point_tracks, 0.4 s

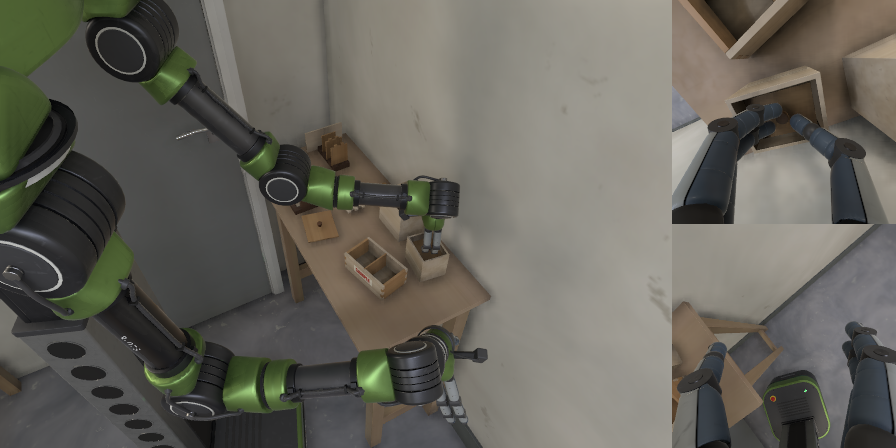R 226 290 858, 45 58 68, -13 79 -59, 126, tips 0 -75 146, 12 74 147, -12 74 147. L 244 52 1196, 4 69 72, 6 -72 69, 12, tips 0 15 145, 12 -11 146, -12 -16 146. Base. Camera 1005, -4 -68 -73
0: (434.9, 351.6, 0.777)
1: (453.0, 339.5, 0.901)
2: (455.3, 416.4, 0.815)
3: (0.000, -0.075, 0.146)
4: (0.012, 0.074, 0.147)
5: (-0.012, 0.074, 0.147)
10: (432.7, 210.1, 1.110)
11: (426.9, 238.1, 1.207)
12: (427.9, 247.1, 1.185)
13: (0.000, 0.015, 0.145)
14: (0.012, -0.011, 0.146)
15: (-0.012, -0.016, 0.146)
base: (0.000, 0.000, 0.000)

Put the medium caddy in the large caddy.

0: (434.6, 351.5, 0.777)
1: (452.8, 339.5, 0.901)
2: (455.1, 416.3, 0.814)
10: (433.8, 209.2, 1.109)
11: (429.1, 235.4, 1.210)
12: (427.9, 247.3, 1.182)
13: (0.000, 0.020, 0.146)
14: (0.012, -0.019, 0.147)
15: (-0.012, -0.018, 0.146)
